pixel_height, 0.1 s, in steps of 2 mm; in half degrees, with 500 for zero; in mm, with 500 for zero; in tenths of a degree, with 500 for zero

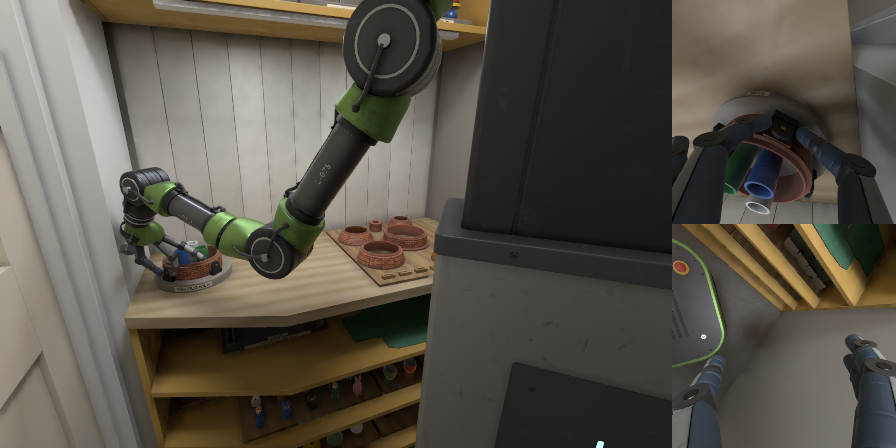R 475 501 567, 10 89 45, 38 -45 81, 126, tips 0 -75 146, 12 74 147, -12 74 147. L -437 366 724, 21 96 20, -98 20 8, 66, tips 0 22 146, 12 -22 147, -12 -101 130. Base. Camera 1239, 0 32 95, 100 0 0

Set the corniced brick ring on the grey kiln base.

R548355369500500500500i500500500m500500500 L164269439500500500501t500500500i500500500m500497498
